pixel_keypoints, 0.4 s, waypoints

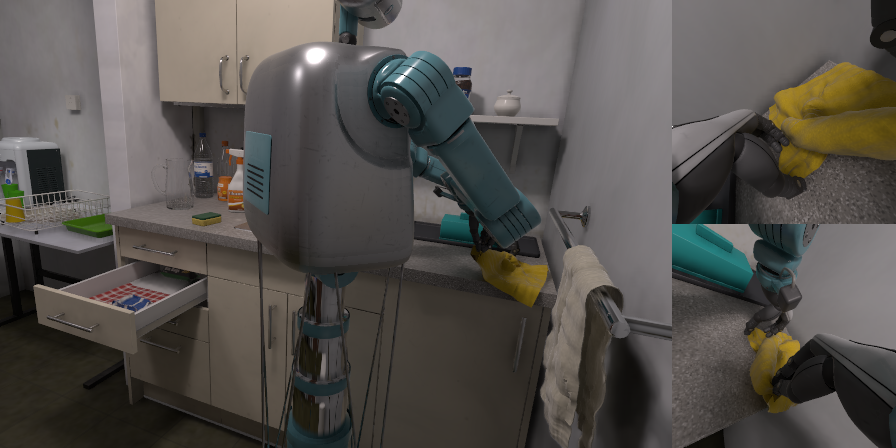R 401 62 1138, -2 97 26, 95 -6 30, 0, tips 13 42 124, 21 47 125, 4 49 125. L 495 100 1267, -15 95 26, -96 -21 21, 51, tips 15 -14 125, 21 -80 125, 4 -80 125. Base. Camera 706, 5 -97 -25

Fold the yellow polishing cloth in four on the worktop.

R647469500639532500645532500t509545470i496470480m501484491 L668492500647544499668551501t500497499i500502500m500502500 B500500500
